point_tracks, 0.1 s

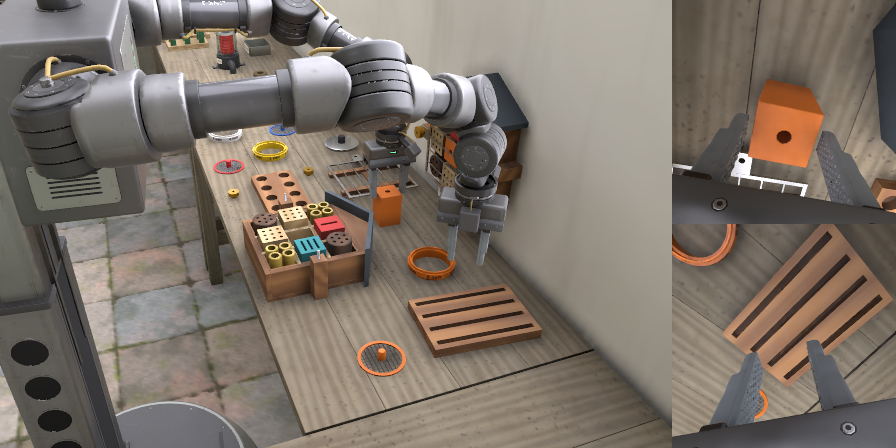R 232 55 1097, 0 84 54, 95 16 -26, 40. L 120 -80 1423, 0 84 54, -96 16 -25, 61. Base. Camera 1585, 0 -84 -54
0: (472.8, 195.7, 1.032)
1: (448.1, 250.9, 1.105)
2: (482.0, 256.9, 1.089)
10: (389.1, 141.1, 1.359)
11: (370.4, 191.2, 1.413)
12: (403.0, 186.1, 1.433)
base: (0.000, 0.000, 0.000)

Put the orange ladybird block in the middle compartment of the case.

0: (472.8, 195.8, 1.032)
1: (448.1, 251.0, 1.105)
2: (482.0, 257.0, 1.089)
10: (389.2, 141.0, 1.358)
11: (377.6, 189.9, 1.417)
12: (396.1, 187.0, 1.429)
